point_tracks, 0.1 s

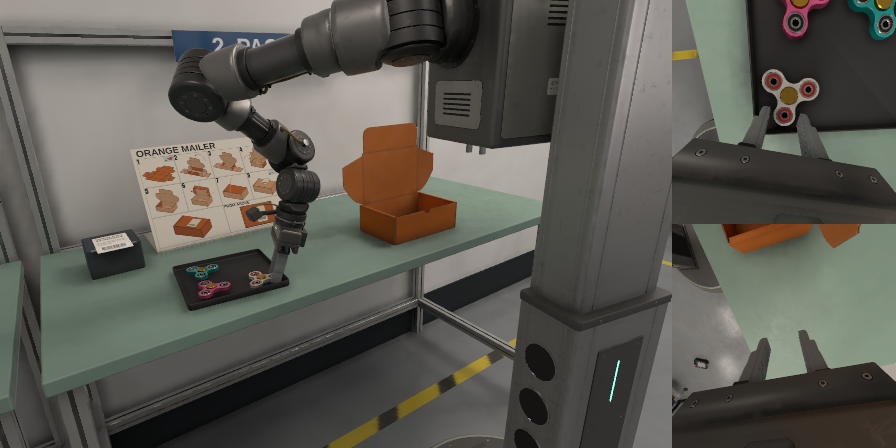R 439 -234 1334, 3 95 32, -54 -25 80, 41. L -137 112 964, -27 93 24, -24 -31 92, 39. Base. Camera 434, -3 -95 -32
0: (477.7, 109.1, 1.296)
1: (482.7, 149.7, 1.310)
2: (467.1, 147.5, 1.358)
10: (287.3, 222.9, 0.935)
11: (273.2, 267.0, 0.991)
12: (276.1, 277.7, 0.937)
base: (0.000, 0.000, 0.000)

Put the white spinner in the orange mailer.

0: (477.7, 109.2, 1.296)
1: (482.7, 149.7, 1.310)
2: (467.1, 147.5, 1.359)
10: (287.4, 223.0, 0.935)
11: (274.1, 270.4, 0.974)
12: (275.1, 274.1, 0.955)
